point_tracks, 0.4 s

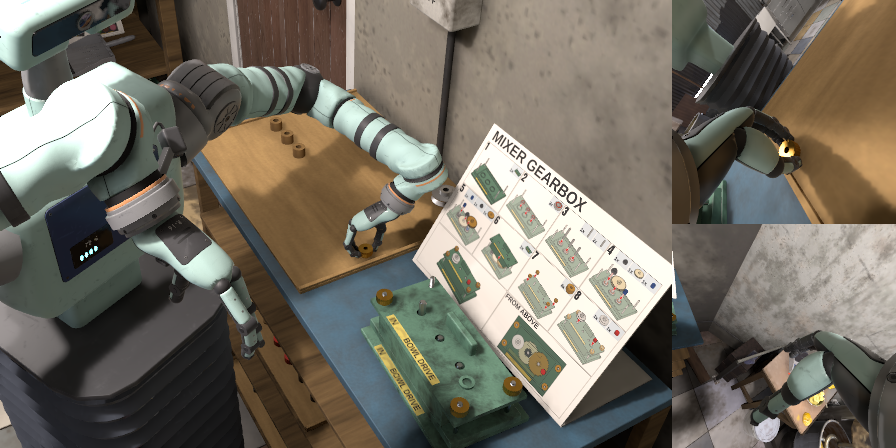R -115 87 719, 0 76 65, 80 39 -45, 81, tips 13 -10 103, 18 89 104, 3 90 105. L 56 46 1451, 0 75 66, 95 -20 23, 20, tips 13 -23 104, 20 -55 105, 6 -56 105. Base. Camera 1848, 0 -76 -65
0: (197.9, 219.0, 0.641)
1: (174.8, 293.0, 0.742)
2: (253.1, 341.2, 0.696)
3: (0.013, -0.010, 0.103)
4: (0.018, 0.089, 0.104)
5: (0.003, 0.090, 0.105)
10: (366.2, 198.3, 1.372)
11: (374.5, 245.3, 1.456)
12: (354.5, 249.7, 1.447)
13: (0.013, -0.023, 0.104)
14: (0.020, -0.055, 0.105)
15: (0.006, -0.056, 0.105)
base: (0.000, 0.000, 0.000)

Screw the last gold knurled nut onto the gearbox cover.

0: (197.5, 219.1, 0.641)
1: (174.7, 293.1, 0.742)
2: (253.0, 341.2, 0.696)
10: (367.8, 188.7, 1.354)
11: (372.0, 237.2, 1.437)
12: (359.7, 240.8, 1.429)
13: (0.014, -0.033, 0.102)
14: (0.019, -0.051, 0.105)
15: (0.006, -0.051, 0.104)
